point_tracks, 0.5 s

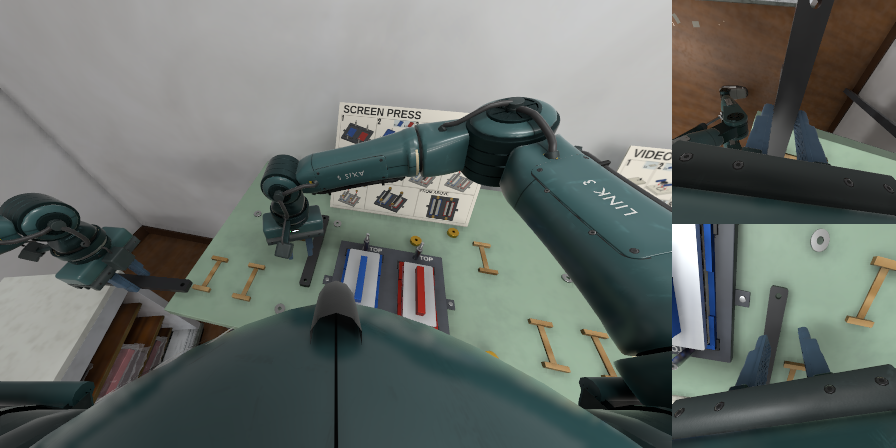R -83 64 517, 0 65 76, -97 17 -15, 34. L -440 124 495, 0 65 76, 10 -76 64, 25. Base. Head 0 50. Camera 523, 0 -64 -77
0: (291.1, 215.7, 0.425)
1: (310.4, 248.4, 0.521)
2: (287.1, 252.8, 0.513)
10: (90.5, 248.8, 0.404)
11: (142.6, 269.9, 0.510)
12: (128.9, 288.8, 0.481)
base: (0.000, 0.000, 0.000)
head: (0.000, 0.874)

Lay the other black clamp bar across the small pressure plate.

0: (302.9, 223.9, 0.460)
1: (318.7, 256.8, 0.549)
2: (297.7, 253.0, 0.555)
10: (90.3, 248.8, 0.403)
11: (141.7, 271.0, 0.508)
12: (129.7, 287.6, 0.482)
head: (-0.002, 0.872)
